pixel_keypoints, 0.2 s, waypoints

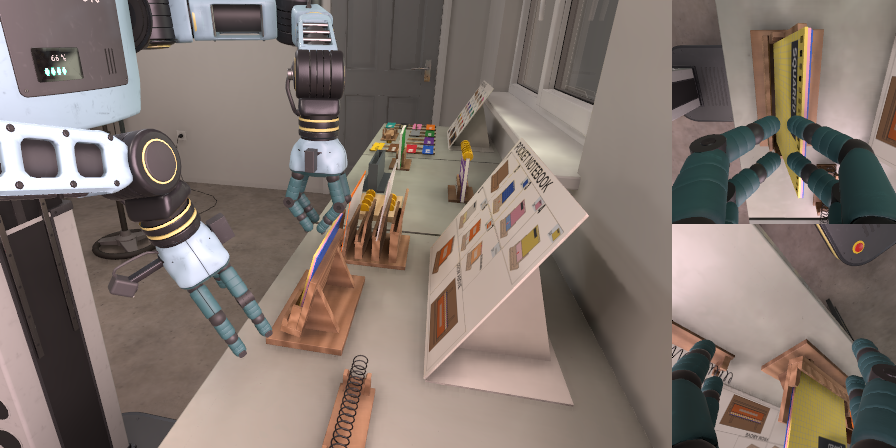R -139 112 558, 29 77 56, -58 -33 75, 112, tips 19 -66 131, 19 66 131, -19 66 131, -19 -66 131. L -29 -6 689, -2 92 38, 97 11 -21, 5, tips 19 10 130, 19 -11 129, -19 -11 130, -19 11 130. Base. Camera 434, 1 -92 -39

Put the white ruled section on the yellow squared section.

R348523500i500500500m500500500r500500500 L489350496498464496480462497t500503501i500498501m500498501r500502500 B500500500
